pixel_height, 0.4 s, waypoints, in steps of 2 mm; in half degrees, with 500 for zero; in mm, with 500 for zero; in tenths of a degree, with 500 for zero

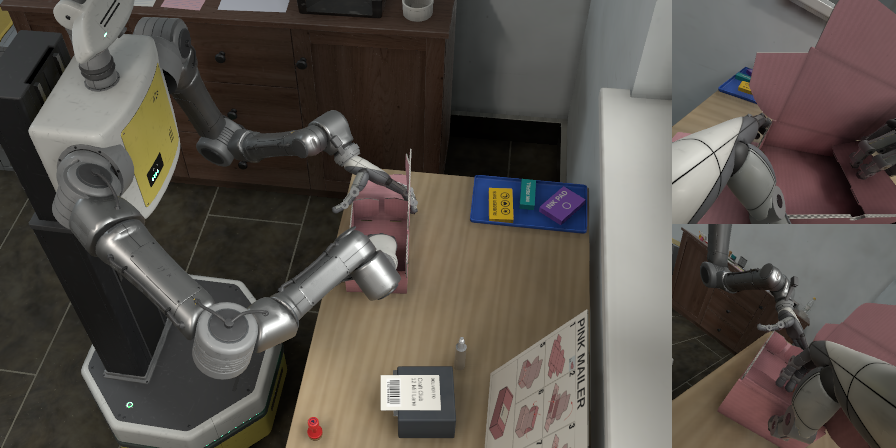R -4 1453 1118, 1 97 24, 12 -24 96, 40, tips 13 20 134, 26 74 136, 7 77 135, -11 43 71. L -2 1471 1284, -5 58 -81, -98 -18 -7, 104, tips 6 39 114, 25 -143 112, 6 -143 112, -11 -143 108. Base. Camera 2259, -5 76 65, 100 6 0

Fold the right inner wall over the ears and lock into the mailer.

R375273395502500500487t500509499i500495499m501494499r500500498 L374215394500500500500t500501499i500501500m500501500r500500500
